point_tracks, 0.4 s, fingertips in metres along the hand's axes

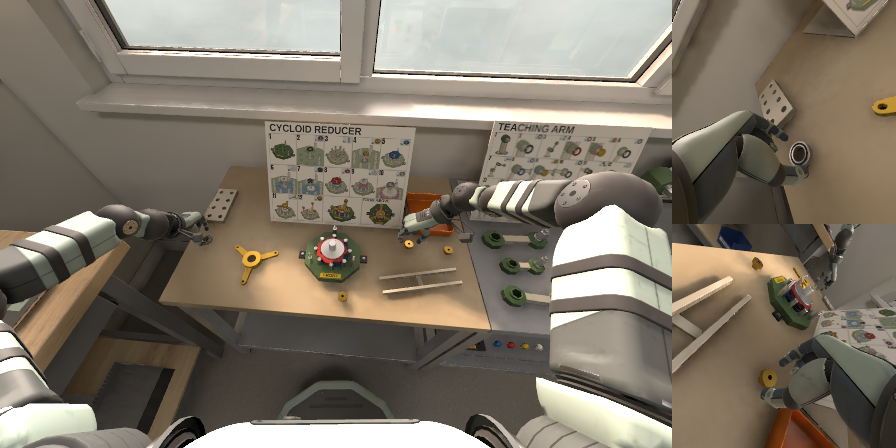R 217 48 736, 0 61 79, -100 -6 5, 24, tips 12 14 105, 12 64 105, 6 37 63, -8 33 55. L -399 34 758, 0 62 79, 0 79 -62, 28, tips 13 -12 104, 13 -67 106, 6 -37 62, -8 -34 55. Base. Head 0 52. Camera 644, 0 -62 -79
0: (420.2, 212.9, 0.641)
1: (416.9, 239.9, 0.735)
2: (401.8, 239.0, 0.737)
3 thumb: (0.012, 0.014, 0.105)
4 index: (0.012, 0.064, 0.105)
5 middle: (0.006, 0.037, 0.063)
6 ring: (-0.008, 0.033, 0.055)
10: (183.0, 207.7, 0.663)
11: (199.4, 240.8, 0.743)
12: (204.6, 227.9, 0.772)
13 thumb: (0.013, -0.012, 0.104)
14 index: (0.013, -0.067, 0.106)
15 middle: (0.006, -0.037, 0.062)
16 ring: (-0.008, -0.034, 0.055)
base: (0.000, 0.000, 0.000)
head: (-0.007, 0.901)

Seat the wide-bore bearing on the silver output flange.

0: (420.3, 212.9, 0.642)
1: (417.3, 240.0, 0.735)
2: (401.4, 239.0, 0.737)
3 thumb: (0.012, 0.011, 0.105)
4 index: (0.013, 0.069, 0.106)
5 middle: (0.005, 0.037, 0.067)
10: (183.5, 207.7, 0.663)
11: (199.9, 240.9, 0.743)
12: (205.1, 227.8, 0.773)
13 thumb: (0.013, -0.011, 0.104)
15 middle: (0.006, -0.036, 0.062)
